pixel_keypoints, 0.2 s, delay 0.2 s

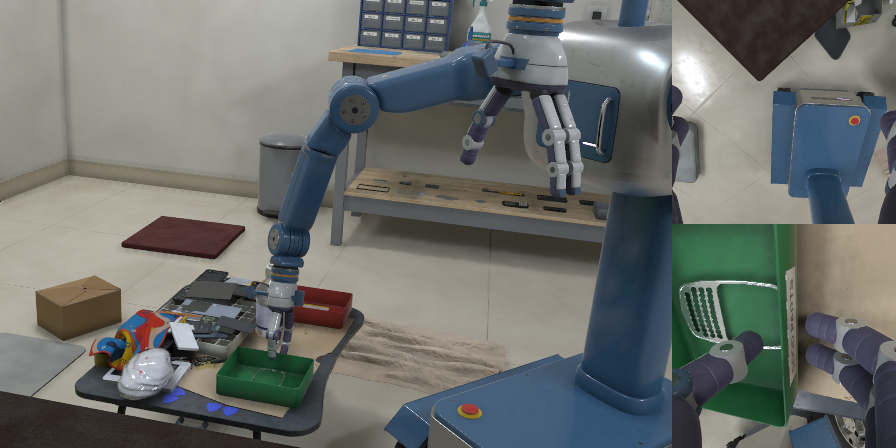R -127 267 1530, -12 99 1, 17 1 99, 28, tips 0 -23 145, 12 22 146, -12 23 147. L 203 -65 827, -7 95 30, -54 -29 79, 126, tips 0 75 145, 12 -74 147, -12 -74 147. Camera 1025, 7 -95 -30

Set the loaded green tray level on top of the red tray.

R446615504436701506441696501t500505499i500495499m500495499 L691253500632393500726436500
